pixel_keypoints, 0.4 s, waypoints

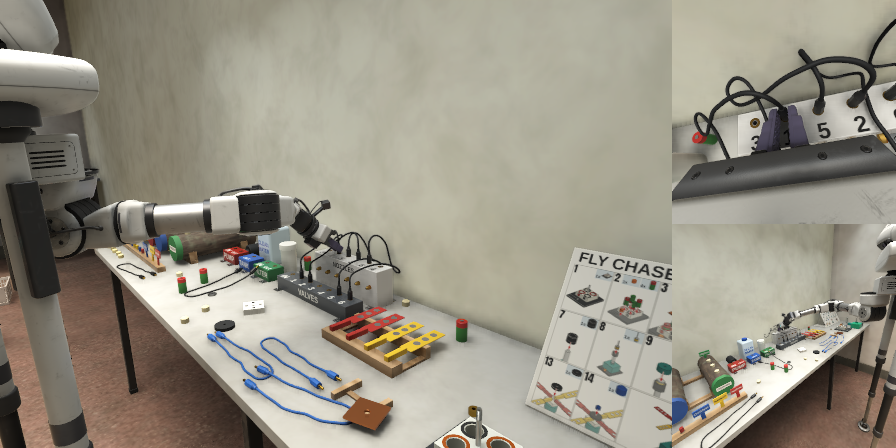R 3 75 1375, 63 50 59, 61 15 -78, 13. Base. Camera 504, -4 -97 -22

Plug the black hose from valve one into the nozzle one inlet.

R475506500496531504504535496 B500500500
